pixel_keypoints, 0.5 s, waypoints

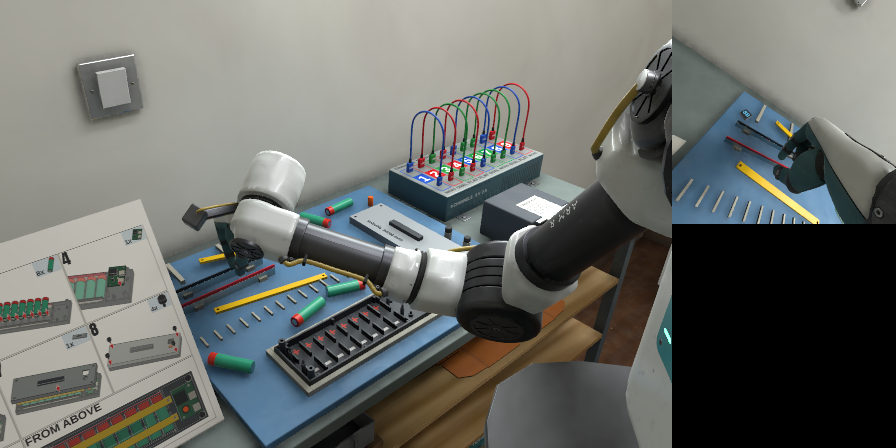R -159 64 901, -4 82 57, -55 -49 67, 1, tips 15 35 124, 16 58 125, 6 43 74, -10 40 66, -21 39 59. Base. Camera 595, -1 -86 -51

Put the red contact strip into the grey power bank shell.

R397463508405563507398550511t500498501i499502501m500500500r500500500l500500500 B500500500
